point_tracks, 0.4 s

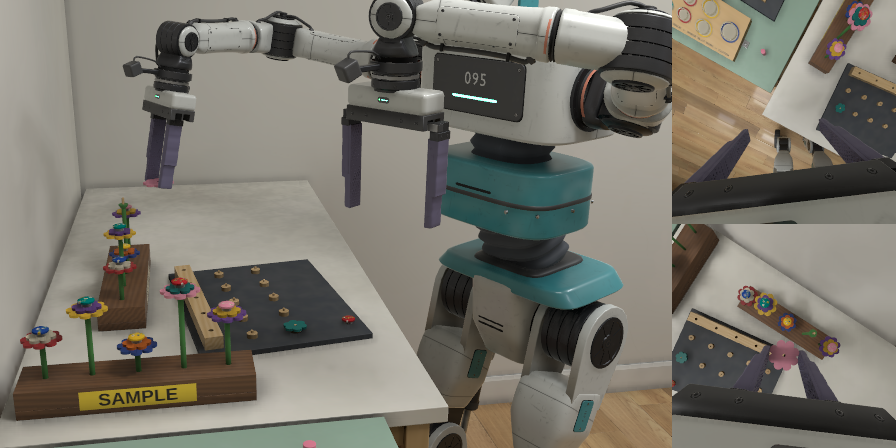R -332 -85 1532, -17 97 18, -57 -24 78, 52. L 76 -23 1131, -1 95 30, -75 -21 63, 128. Camera 602, 1 -95 -30
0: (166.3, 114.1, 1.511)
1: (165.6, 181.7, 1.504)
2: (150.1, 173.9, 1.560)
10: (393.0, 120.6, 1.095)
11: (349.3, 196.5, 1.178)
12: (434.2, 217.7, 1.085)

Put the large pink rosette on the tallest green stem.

0: (131.2, 96.2, 1.519)
1: (128.2, 162.9, 1.517)
2: (116.9, 156.3, 1.566)
10: (392.7, 120.7, 1.095)
11: (349.2, 196.6, 1.178)
12: (434.0, 217.7, 1.085)
